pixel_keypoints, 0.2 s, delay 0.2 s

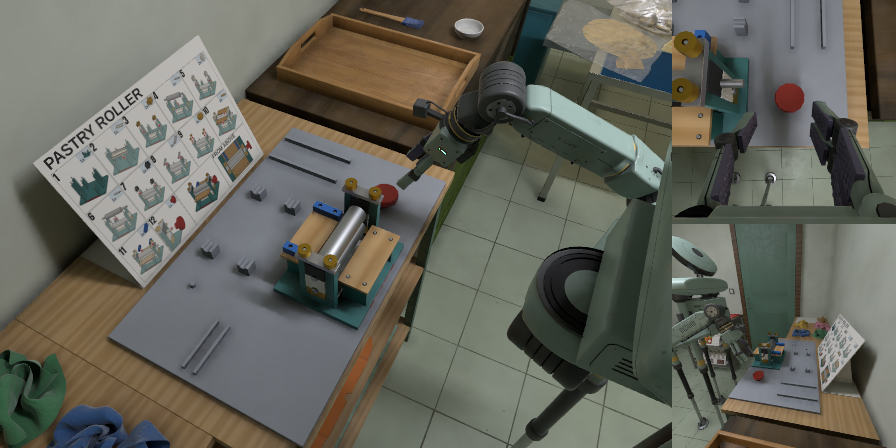R 146 -104 981, -43 38 82, 46 -68 56, 62. Camera 845, 0 -63 -77

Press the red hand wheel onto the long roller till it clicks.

R593401579549465569567421573
